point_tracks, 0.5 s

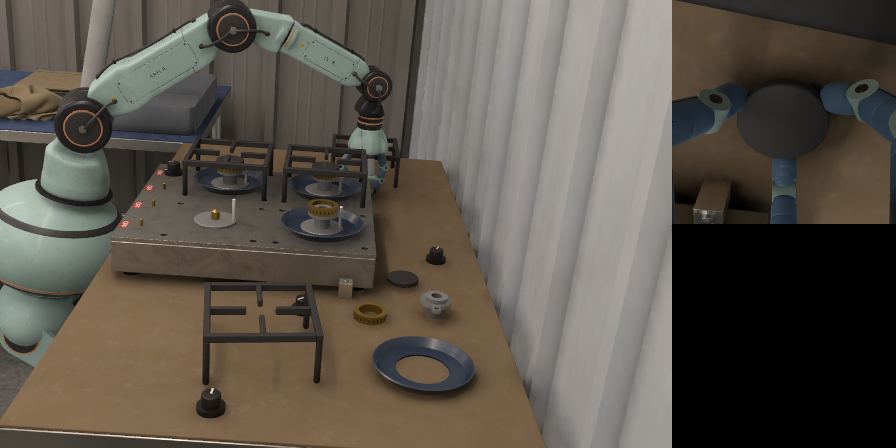R 68 -88 1941, -7 92 37, 94 19 -30, 52, tips 0 -34 146, 29 17 146, -30 17 146. Base. Camera 659, 7 -93 -37
0: (367.6, 138.2, 1.897)
1: (349.0, 183.7, 1.952)
2: (377.6, 189.1, 1.931)
3: (0.000, -0.034, 0.146)
4: (0.029, 0.017, 0.146)
5: (-0.030, 0.017, 0.146)
base: (0.000, 0.000, 0.000)

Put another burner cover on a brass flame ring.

0: (369.4, 96.2, 1.836)
1: (353.3, 145.0, 1.890)
2: (376.7, 149.0, 1.873)
3: (0.000, -0.021, 0.142)
4: (0.012, 0.007, 0.140)
5: (-0.013, 0.008, 0.140)
